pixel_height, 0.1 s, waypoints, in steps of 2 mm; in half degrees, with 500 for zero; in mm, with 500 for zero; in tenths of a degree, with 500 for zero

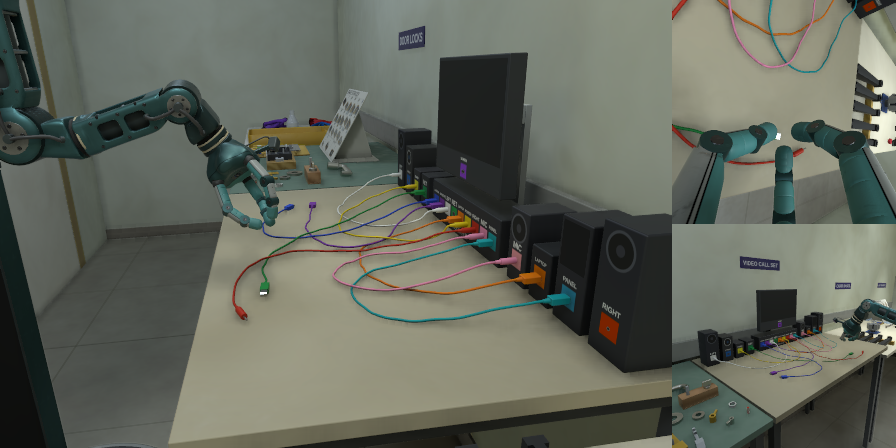R -131 245 818, 52 73 -45, -20 -41 -89, 17, tips 0 -17 153, 15 9 152, -14 8 152. Base. Camera 1210, -1 30 95, 100 3 0

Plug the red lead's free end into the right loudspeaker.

R262223479506503506500t500500501i500500501m500501500 B499500501
